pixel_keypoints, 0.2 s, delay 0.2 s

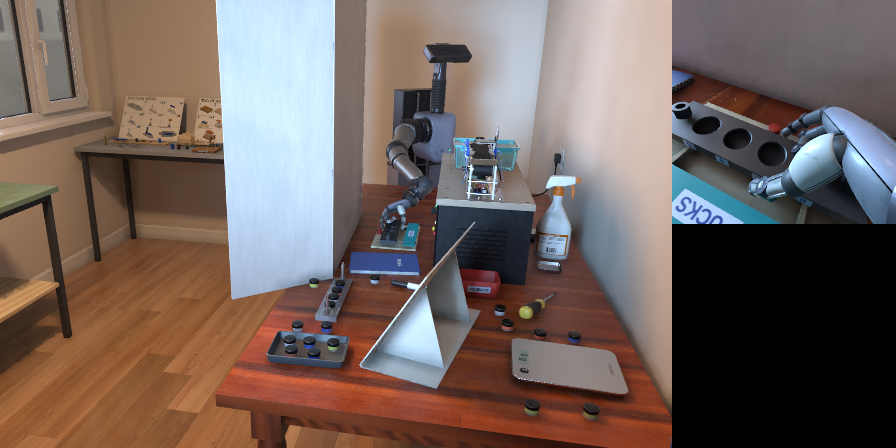R 200 9 2026, -14 92 -36, -98 -7 19, 41, tips 13 2 105, 13 76 105, 5 37 62, -9 33 55. Base. Camera 676, 1 -95 -32

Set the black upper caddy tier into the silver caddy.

R558458500560503501549502499t500512500i500484500m500500498r500500498 B500500500
